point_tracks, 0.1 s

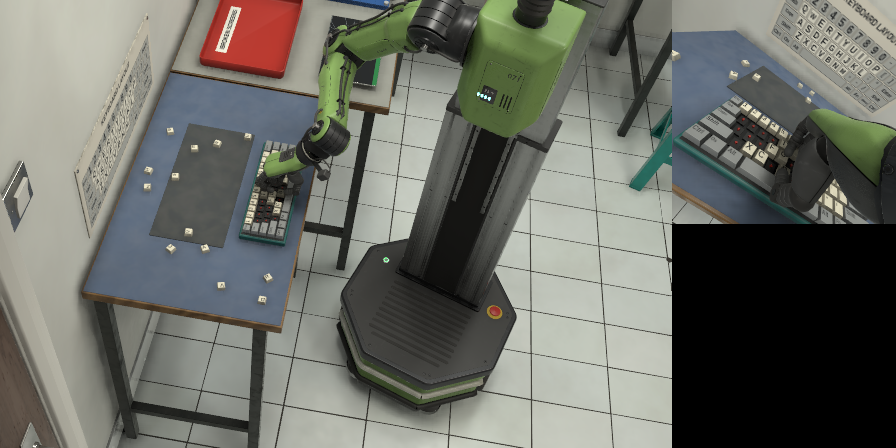R -134 -72 1924, -9 61 78, -99 -14 0, 10, tips 18 29 107, 18 65 108, 6 44 69, -10 41 61. Base. Camera 1517, 10 -61 -79
0: (279.7, 157.4, 1.830)
1: (284.4, 193.0, 1.924)
2: (271.6, 191.1, 1.924)
3: (0.018, 0.029, 0.107)
4: (0.018, 0.065, 0.108)
5: (0.006, 0.044, 0.069)
6: (-0.010, 0.041, 0.061)
base: (0.000, 0.000, 0.000)

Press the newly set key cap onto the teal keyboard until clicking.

0: (280.4, 158.5, 1.834)
1: (285.4, 194.2, 1.928)
2: (272.8, 192.5, 1.928)
4: (0.018, 0.064, 0.108)
5: (0.006, 0.044, 0.074)
6: (-0.010, 0.040, 0.065)
